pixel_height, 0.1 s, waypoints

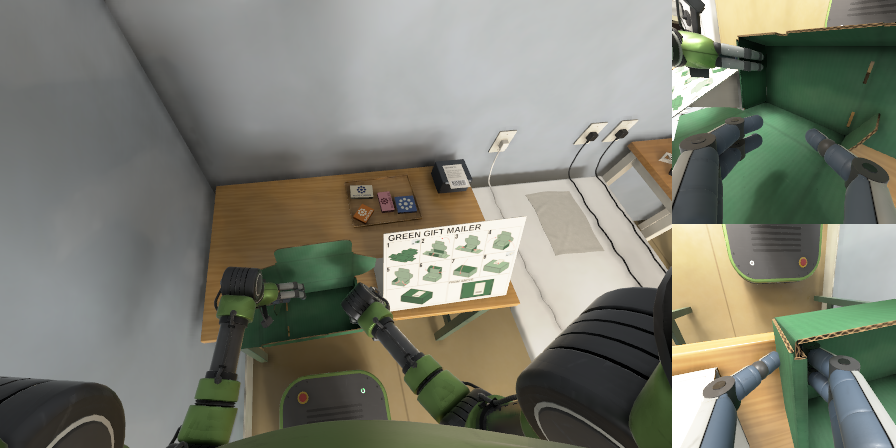R 75 989 246, -23 97 6, -97 -22 -14, 4, tips 0 -11 144, 12 10 146, -12 10 146. L -127 876 277, 62 76 21, -76 64 -10, 46, tips 0 32 146, 12 -31 146, -12 -31 147. Base. Camera 1023, 0 86 51, 100 0 0

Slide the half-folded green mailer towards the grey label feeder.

R359316035500500500496t500517492i500484492m500483491 L291295148500500500499t500500500i500500500m500500500 B500503500
